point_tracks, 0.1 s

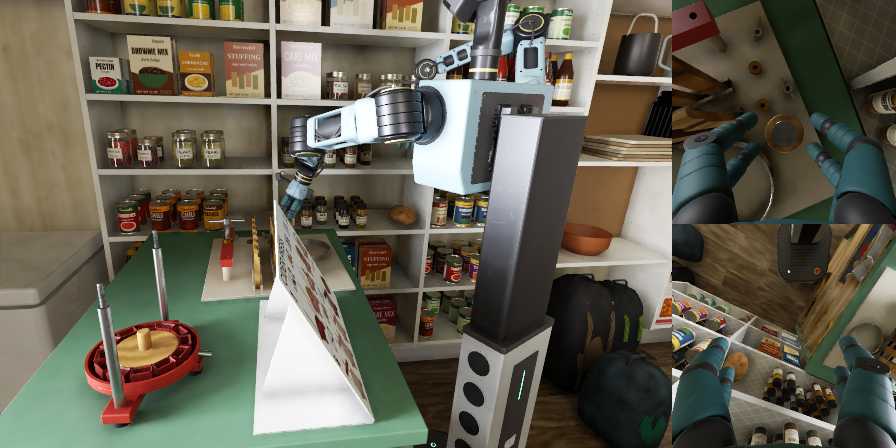R 266 -259 1293, -3 95 31, -81 16 -57, 112, tips 19 -66 131, 19 66 131, -19 66 131, -19 -66 131. L -170 -30 1380, -42 83 36, 19 -30 93, 54, tips 19 35 131, 19 -35 131, -19 -34 131, -19 34 131. Base. Camera 507, 3 -95 -31
0: (421.0, 104.1, 1.256)
1: (431.1, 141.9, 1.330)
2: (403.0, 143.8, 1.255)
3: (0.019, -0.066, 0.131)
4: (0.019, 0.066, 0.131)
5: (-0.019, 0.066, 0.131)
6: (-0.019, -0.066, 0.131)
10: (299.3, 184.0, 1.337)
11: (288.9, 211.3, 1.414)
12: (282.3, 217.4, 1.345)
13: (0.019, 0.035, 0.131)
14: (0.019, -0.035, 0.131)
15: (-0.019, -0.034, 0.131)
16: (-0.019, 0.034, 0.131)
base: (0.000, 0.000, 0.000)

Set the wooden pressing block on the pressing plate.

0: (421.0, 104.1, 1.255)
1: (431.1, 141.9, 1.330)
2: (403.0, 143.8, 1.255)
10: (299.2, 188.1, 1.341)
11: (288.8, 215.1, 1.418)
12: (282.3, 221.3, 1.350)
13: (0.019, 0.035, 0.132)
14: (0.019, -0.035, 0.132)
15: (-0.019, -0.035, 0.131)
16: (-0.019, 0.035, 0.131)
